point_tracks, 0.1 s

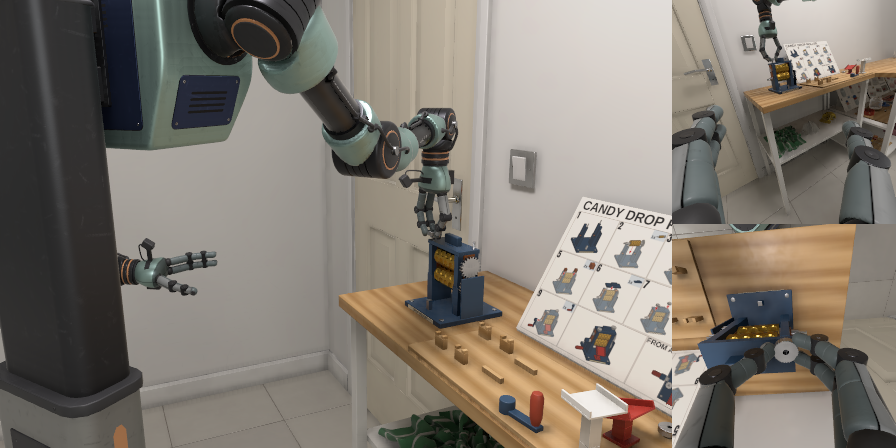R 218 14 1277, 2 97 23, -37 -21 91, 18, tips 0 -18 145, 12 17 146, -12 18 146. L -308 114 1307, 100 2 -9, -9 42 -90, 126, tips 0 75 145, 12 -74 147, -12 -74 147. Base. Camera 1339, -2 -97 -23
0: (433.8, 176.0, 1.249)
1: (437.2, 231.1, 1.260)
2: (428.3, 227.4, 1.294)
3: (0.000, -0.018, 0.145)
4: (0.012, 0.017, 0.146)
5: (-0.012, 0.018, 0.146)
10: (149.4, 271.5, 1.318)
11: (189.8, 289.7, 1.240)
12: (209.4, 258.0, 1.373)
13: (0.000, 0.075, 0.145)
14: (0.012, -0.074, 0.147)
15: (-0.012, -0.074, 0.147)
base: (0.000, 0.000, 0.000)

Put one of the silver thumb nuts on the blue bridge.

0: (433.8, 178.0, 1.251)
1: (435.4, 232.3, 1.268)
2: (430.0, 230.0, 1.289)
3: (0.000, -0.002, 0.138)
4: (0.012, 0.006, 0.142)
5: (-0.012, 0.004, 0.141)
10: (149.4, 271.4, 1.317)
11: (189.8, 289.7, 1.240)
12: (209.4, 258.0, 1.372)
